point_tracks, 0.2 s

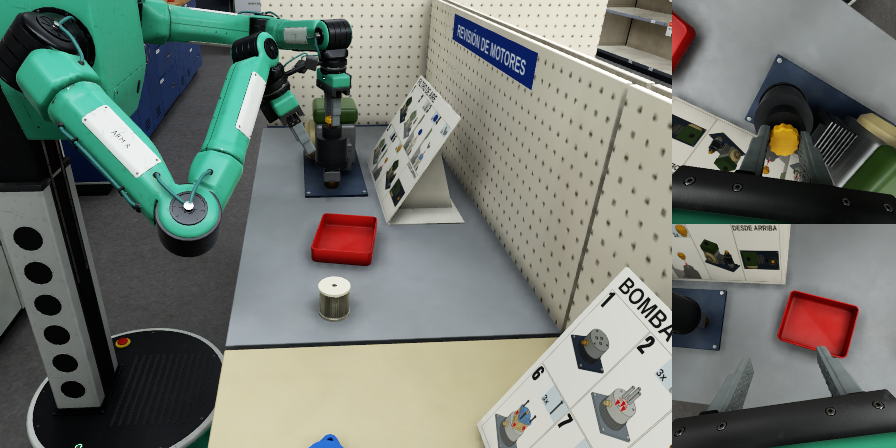R -69 -178 1152, 42 72 55, 31 46 -83, 72. L -10 -273 1394, -2 88 47, -39 -44 81, 32. Base. Camera 614, 1 -88 -47
0: (276.1, 92.1, 1.086)
1: (297.6, 133.1, 1.191)
2: (308.6, 147.3, 1.114)
10: (331.9, 70.9, 1.337)
11: (327.4, 115.0, 1.415)
12: (335.1, 120.7, 1.373)
base: (0.000, 0.000, 0.000)

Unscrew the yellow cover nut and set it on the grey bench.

0: (276.1, 92.1, 1.086)
1: (297.7, 133.1, 1.190)
2: (308.7, 147.3, 1.114)
10: (331.8, 70.9, 1.337)
11: (328.2, 115.5, 1.411)
12: (334.4, 120.2, 1.377)
